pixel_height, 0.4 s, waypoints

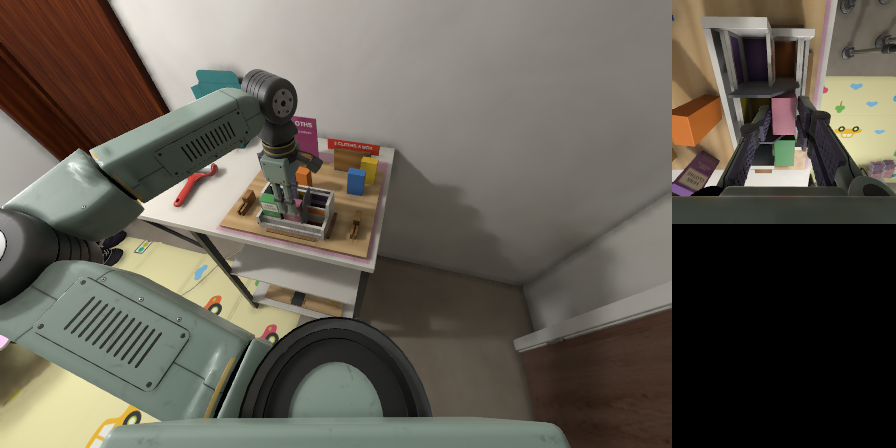R -113 401 398, -1 100 0, -25 0 -97, 34. Base. Camera 501, 0 78 63, 100 0 0

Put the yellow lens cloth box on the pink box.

R289196116500500500502 B500500500
